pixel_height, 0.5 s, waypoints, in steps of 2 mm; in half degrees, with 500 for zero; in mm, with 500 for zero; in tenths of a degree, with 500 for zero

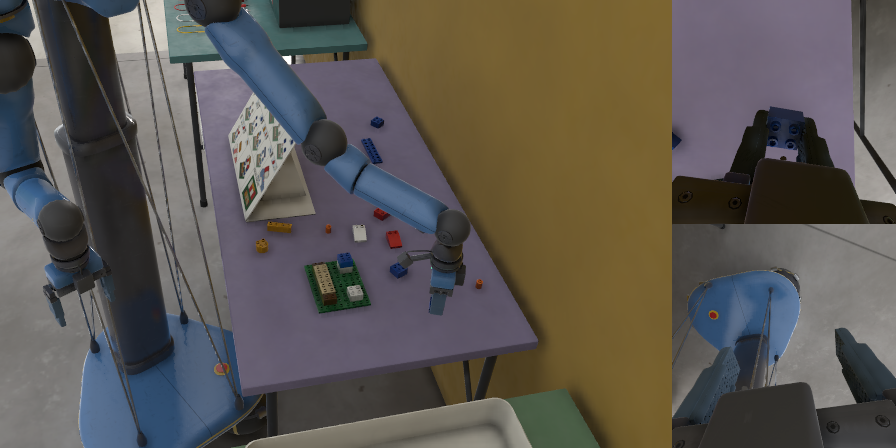R -459 1040 946, 0 100 0, -75 0 -66, 94. L 273 1130 1066, 0 100 0, -17 0 -99, 30. Base. Camera 1969, 3 65 76, 100 -4 0

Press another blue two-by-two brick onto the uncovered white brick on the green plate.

R084305465 L378282419500465500470 B500500500
